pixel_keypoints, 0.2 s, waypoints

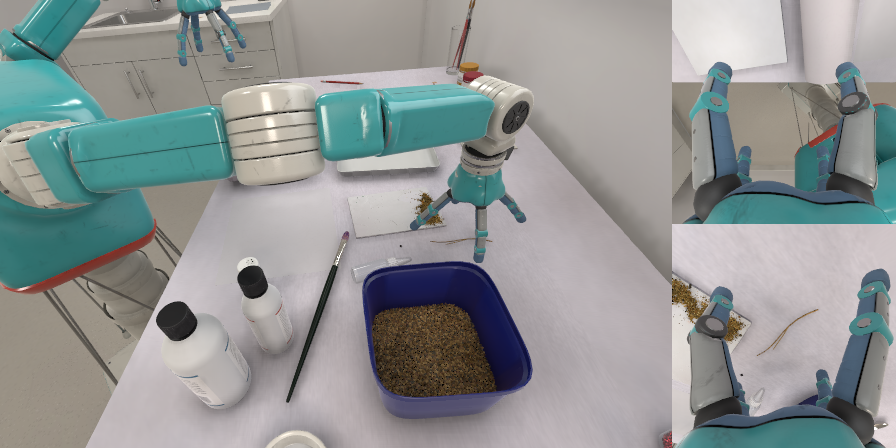R 231 2 566, 11 72 69, -1 69 -72, 126, tips 0 -72 123, 90 0 113, 0 72 124, -91 0 113. L -272 -384 712, 8 73 68, 69 45 -57, 126, tips 0 73 123, 73 0 123, 0 -73 123, -73 0 123. Camera 444, -8 -73 -68

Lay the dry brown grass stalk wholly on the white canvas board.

R641415500t500499500i506500495m500501499r495500496 L357146500394249500363235500
